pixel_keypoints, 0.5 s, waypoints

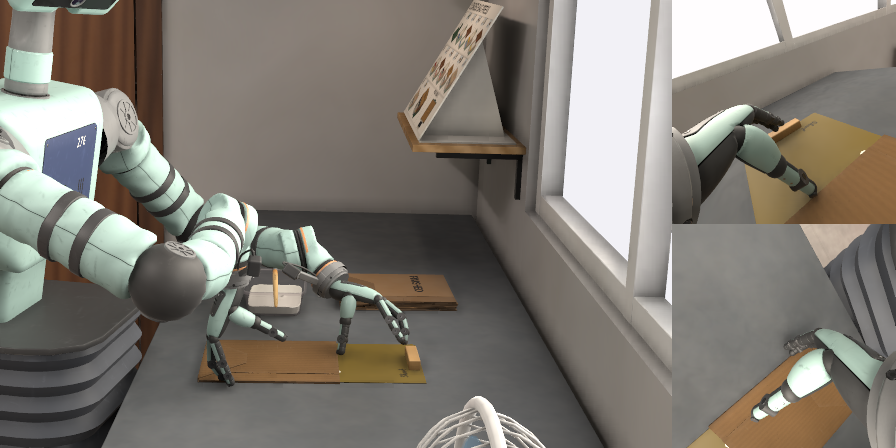R -119 195 1617, 62 73 28, -77 64 3, 81, tips 13 -10 103, 18 89 104, 3 90 105. L 55 187 1742, 14 94 -31, -96 21 21, 81, tips 13 10 103, 18 -89 104, 3 -90 105. Base. Camera 606, 3 -97 -23

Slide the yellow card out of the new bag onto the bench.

R316609499396664499343729499t500500500i500500500m500500500 L479566497457684499518667496t500500500i500500500m500500500 B500500500
